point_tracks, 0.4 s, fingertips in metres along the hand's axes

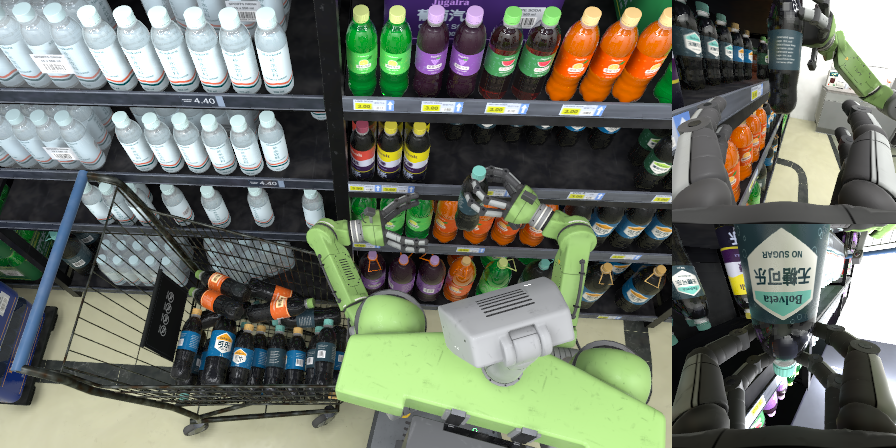R 342 -101 1397, -82 -51 26, -58 71 -41, 53, tips 18 -34 146, 18 35 146, -18 18 145, -18 -17 145. L 217 -5 1528, 99 -15 -7, 8 83 -55, 126, tips 19 73 147, 18 -73 147, -18 -73 147, -18 73 147. Base. Camera 2432, -5 -46 -88
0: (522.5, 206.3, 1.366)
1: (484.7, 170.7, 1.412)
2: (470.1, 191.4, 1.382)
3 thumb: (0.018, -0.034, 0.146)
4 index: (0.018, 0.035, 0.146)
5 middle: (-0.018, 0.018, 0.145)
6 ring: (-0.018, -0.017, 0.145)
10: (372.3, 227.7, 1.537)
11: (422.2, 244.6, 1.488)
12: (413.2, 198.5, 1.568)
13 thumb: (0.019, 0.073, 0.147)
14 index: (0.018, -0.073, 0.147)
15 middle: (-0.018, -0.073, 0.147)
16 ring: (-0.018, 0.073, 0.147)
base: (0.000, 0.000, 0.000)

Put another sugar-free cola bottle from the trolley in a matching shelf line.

0: (514.2, 196.4, 1.315)
1: (491.1, 154.9, 1.377)
2: (471.2, 165.7, 1.364)
3 thumb: (0.018, 0.001, 0.132)
4 index: (0.018, -0.015, 0.123)
5 middle: (-0.018, -0.022, 0.120)
6 ring: (-0.018, 0.023, 0.120)
10: (332.1, 241.5, 1.534)
11: (385.0, 248.9, 1.514)
12: (363.9, 209.9, 1.604)
15 middle: (-0.018, -0.074, 0.147)
